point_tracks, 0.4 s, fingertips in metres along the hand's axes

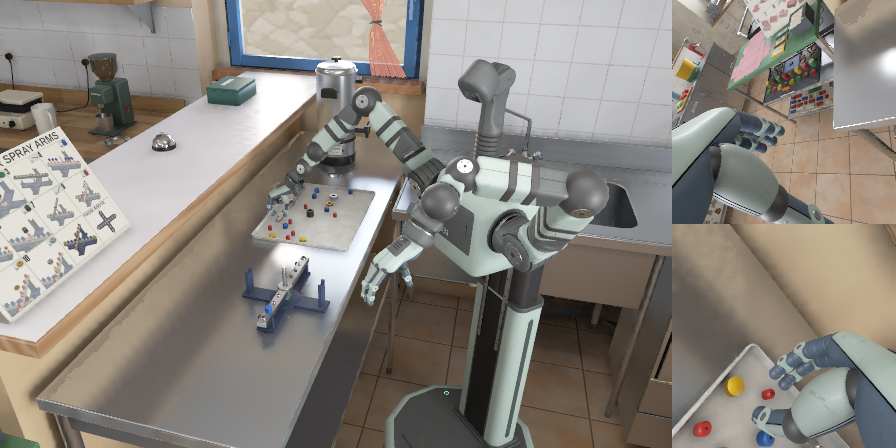R -194 -38 1920, 0 88 48, -96 -13 25, 27, tips 12 20 104, 20 59 105, 5 59 105, -8 34 55. L 101 127 1107, 0 87 49, 90 -21 38, 81, tips 13 10 103, 18 -89 104, 3 -89 105, -11 -90 102. Base. Camera 1005, 0 -87 -49
0: (276.3, 179.8, 1.862)
1: (284.6, 212.8, 1.914)
2: (271.9, 211.0, 1.926)
3 thumb: (0.012, 0.020, 0.104)
4 index: (0.020, 0.059, 0.105)
5 middle: (0.005, 0.059, 0.105)
6 ring: (-0.008, 0.034, 0.055)
10: (389.4, 235.0, 1.048)
11: (408.4, 281.2, 1.126)
12: (364.0, 294.2, 1.088)
13 thumb: (0.013, 0.010, 0.103)
14 index: (0.018, -0.089, 0.104)
15 middle: (0.003, -0.089, 0.105)
16 ring: (-0.011, -0.090, 0.102)
base: (0.000, 0.000, 0.000)

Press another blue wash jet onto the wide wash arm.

0: (282.4, 179.7, 1.935)
1: (290.1, 211.4, 1.988)
2: (277.9, 209.7, 1.999)
3 thumb: (0.013, 0.020, 0.104)
4 index: (0.020, 0.059, 0.106)
10: (389.2, 235.2, 1.048)
11: (408.2, 281.4, 1.126)
12: (363.8, 294.4, 1.088)
